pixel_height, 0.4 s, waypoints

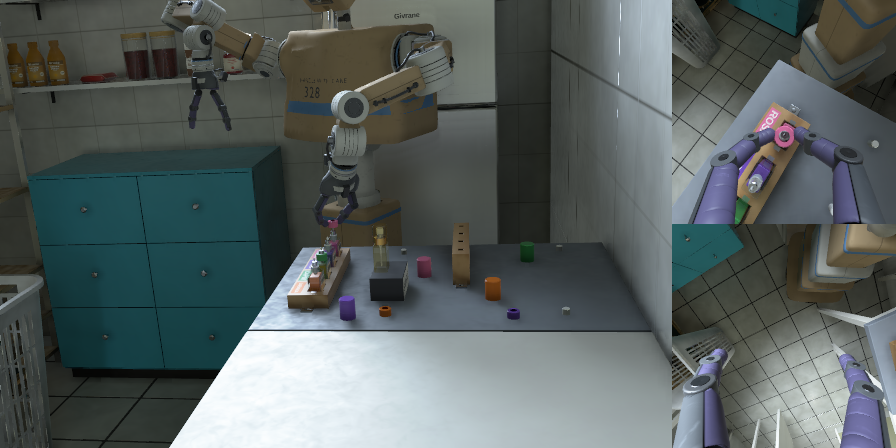R -371 274 2080, 0 100 0, 78 0 -62, 126, tips 0 -74 146, 0 74 147. L -42 468 1699, -21 86 46, 91 0 42, 19, tips 0 19 146, 0 -17 146. Base. Camera 581, -2 27 96, 100 7 0

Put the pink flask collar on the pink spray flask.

R209124307500500500500t500500500i500500500 L331222106509500504485t500495498i500508498 B500500500
